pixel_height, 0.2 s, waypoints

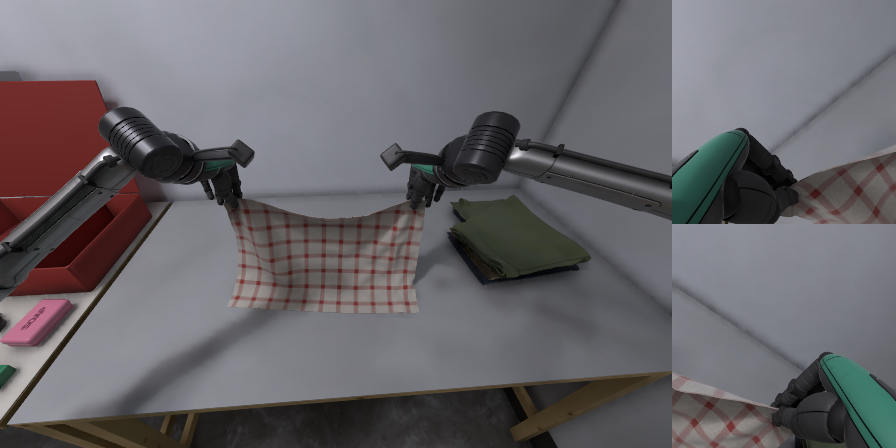R 159 291 420, -1 98 18, 1 -18 98, 0, tips 14 46 125, 22 52 126, 4 50 127, -13 46 122, -28 49 109. L -204 284 416, 0 98 18, 0 18 -98, 0, tips 16 -42 124, 22 -51 126, 4 -44 124, -12 -47 122, -28 -49 109. Base. Head 0 30. Camera 510, 0 64 77, 100 0 0

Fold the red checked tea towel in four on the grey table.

R410203206500500500500t507544473i497472486m501485491r500500500l500500500 L237201214500500500500t505459474i496527485m502510494l500499500 B500500500 E500499
